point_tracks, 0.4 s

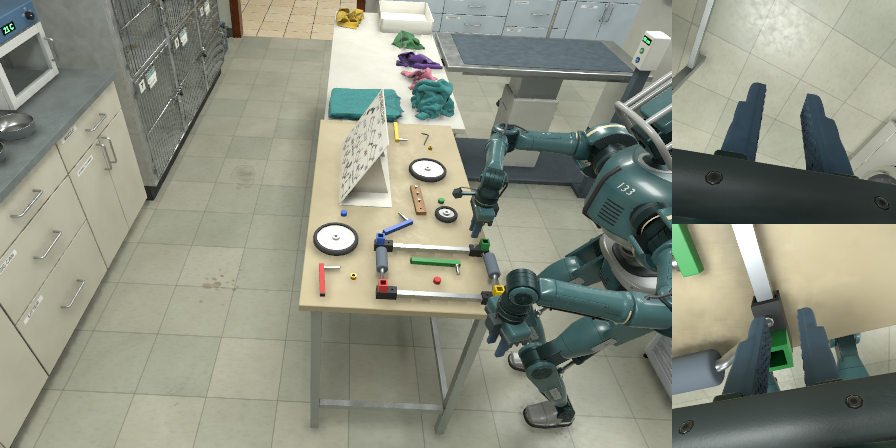R 440 22 1485, -6 73 68, 5 -68 73, 22. L 380 288 1106, -4 75 65, 24 64 -73, 28. Base. Camera 1882, 4 -75 -66
0: (483.5, 201.2, 1.403)
1: (474.2, 234.5, 1.470)
2: (472.0, 225.4, 1.500)
10: (509.3, 312.7, 1.027)
11: (500.1, 353.1, 1.088)
12: (490.2, 336.2, 1.123)
base: (0.000, 0.000, 0.000)

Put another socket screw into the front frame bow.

0: (458.0, 179.6, 1.473)
1: (450.8, 212.8, 1.537)
2: (449.0, 204.1, 1.570)
10: (509.1, 312.5, 1.027)
11: (499.9, 352.9, 1.088)
12: (490.0, 336.0, 1.123)
